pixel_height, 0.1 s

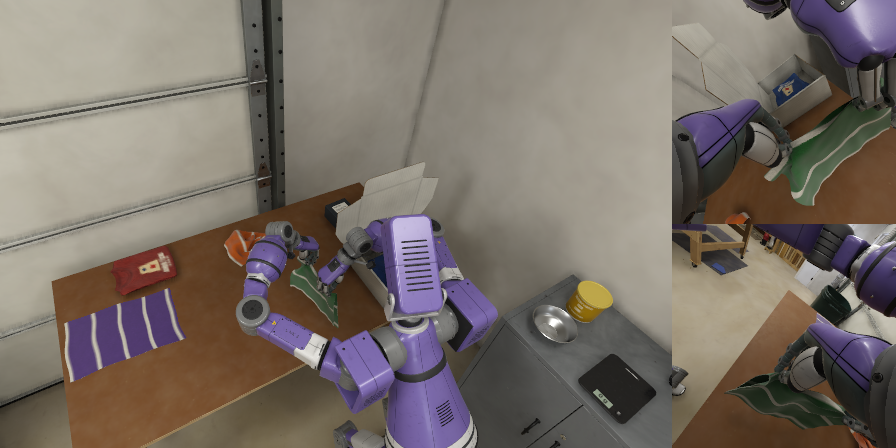R 68 1135 817, 1 100 0, -86 1 -50, 0, tips 13 47 121, 23 55 125, 3 56 126, -12 51 122. L -16 1136 943, -1 100 0, -86 -1 -51, 0, tips 19 -49 121, 23 -59 126, 5 -48 121, -13 -51 122. Base. Camera 1390, 5 70 71, 100 -8 0

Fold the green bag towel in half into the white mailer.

R329290255t507530482i496478489m501487494r500500500 L307261253t501474484i497525489m500503498r500499500 B501472500
